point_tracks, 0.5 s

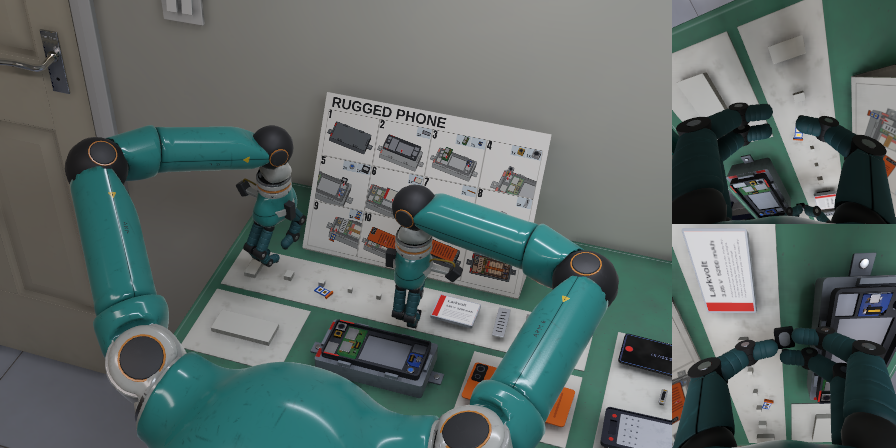R 130 153 1817, 2 77 64, -32 61 -72, 7, tips 0 -15 129, 12 16 131, -12 3 129. L -104 53 1895, 1 77 64, 64 -50 58, 23, tips 0 20 130, 12 -19 131, -12 -20 131. Base. Camera 1331, -2 -77 -64
0: (412.2, 260.1, 1.740)
1: (412.7, 306.6, 1.826)
2: (408.5, 317.2, 1.807)
3: (0.000, -0.015, 0.129)
4: (0.012, 0.016, 0.131)
5: (-0.012, 0.003, 0.129)
10: (274.0, 200.1, 1.818)
11: (285.2, 246.2, 1.907)
12: (269.1, 258.4, 1.882)
13: (0.000, 0.020, 0.130)
14: (0.012, -0.019, 0.131)
15: (-0.012, -0.020, 0.131)
base: (0.000, 0.000, 0.000)

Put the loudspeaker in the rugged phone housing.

0: (417.4, 283.3, 1.681)
1: (417.4, 331.9, 1.765)
2: (413.9, 340.1, 1.751)
3: (0.000, -0.012, 0.128)
4: (0.012, 0.011, 0.129)
10: (274.1, 200.1, 1.818)
11: (285.3, 246.2, 1.907)
12: (269.2, 258.4, 1.882)
15: (-0.012, -0.019, 0.131)
